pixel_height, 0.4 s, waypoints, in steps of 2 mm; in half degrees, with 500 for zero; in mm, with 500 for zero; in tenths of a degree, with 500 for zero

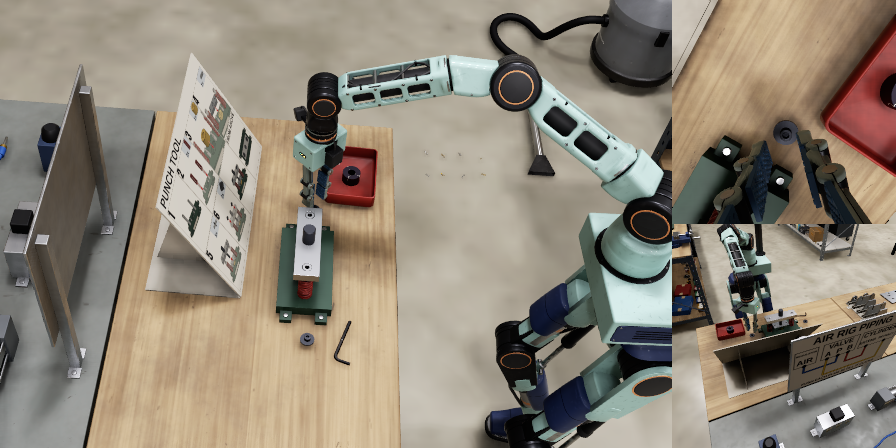R 73 1441 1252, 0 100 -1, 70 0 71, 28. Base. Camera 2410, 6 77 63, 100 -8 0

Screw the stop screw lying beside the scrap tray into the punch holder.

R314198474501500500493 B500500500
